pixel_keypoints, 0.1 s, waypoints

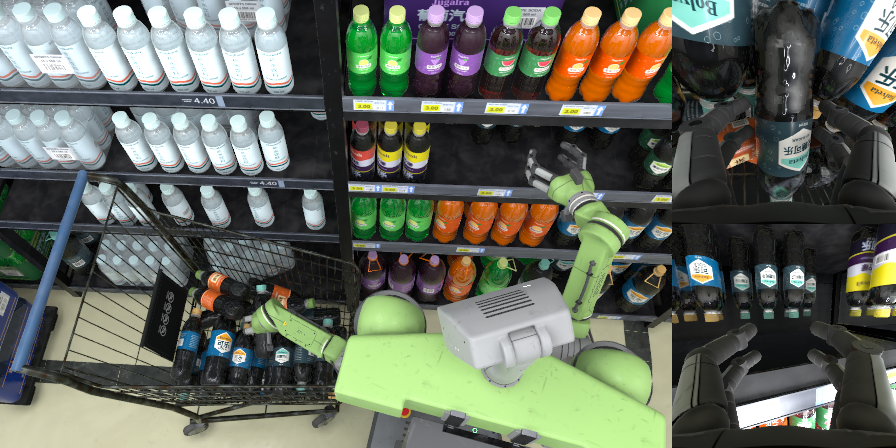R 492 -157 1349, -20 -71 67, -97 22 -6, 59, tips 18 -38 147, 18 38 146, -18 37 147, -18 -37 147. L -236 330 1885, -23 28 93, -97 3 -25, 76, tips 18 46 146, 18 -46 147, -18 -45 146, -18 45 146. Base. Camera 2432, -5 -46 -88

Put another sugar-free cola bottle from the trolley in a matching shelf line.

R734450500727391500692403499t500500500i500501500 L431643500410652500442648500i500499500m500500500r500500500 B500500500
